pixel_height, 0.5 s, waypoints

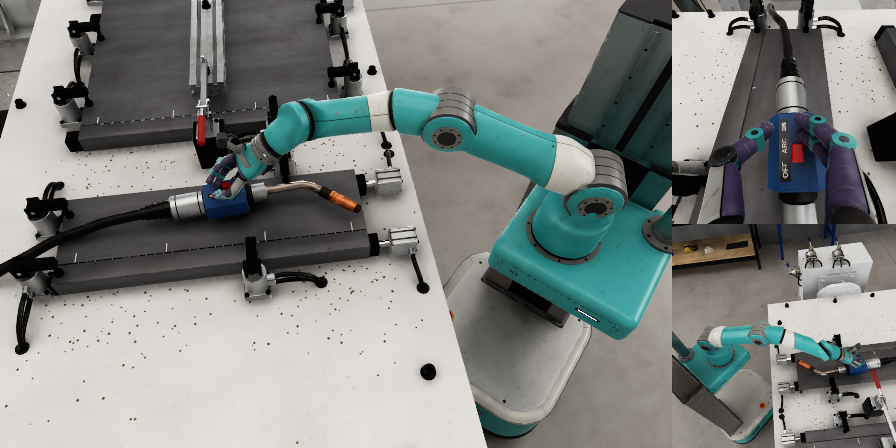R -242 837 667, -77 61 -18, -23 0 97, 20, tips 0 -17 122, 10 16 123, -10 17 123. Camera 969, 0 82 57, 100 1 0

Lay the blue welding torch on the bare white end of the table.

R216182136505501497546t500474500i500526500m500526500
